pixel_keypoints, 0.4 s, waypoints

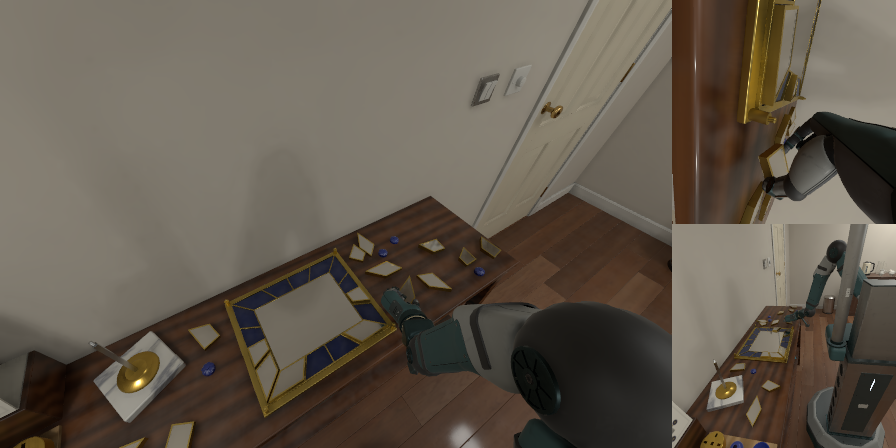R 190 199 747, 52 -5 85, -77 -46 44, 26, tips 15 17 124, 15 73 125, 7 44 63. Base. Head 57 46. Camera 1514, 0 -70 -72

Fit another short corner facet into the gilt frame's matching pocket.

R500594518521575534510569519t499511498i501489498m500501499 E500500
